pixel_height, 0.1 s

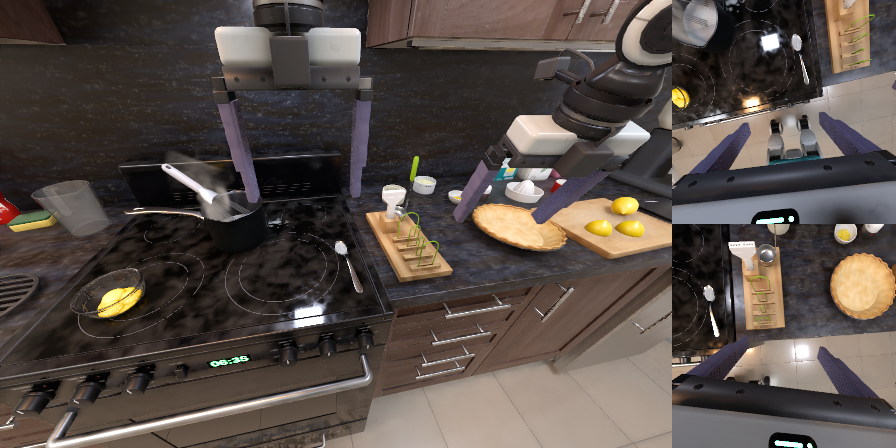R 290 212 332, 1 95 31, 100 0 -3, 128. L -43 137 280, 0 100 0, 99 0 10, 128. Base. Head -6 35. Camera 432, 0 57 82, 100 0 0

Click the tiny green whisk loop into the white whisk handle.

R501214220500500500500 L305188295500500500500 B500500542
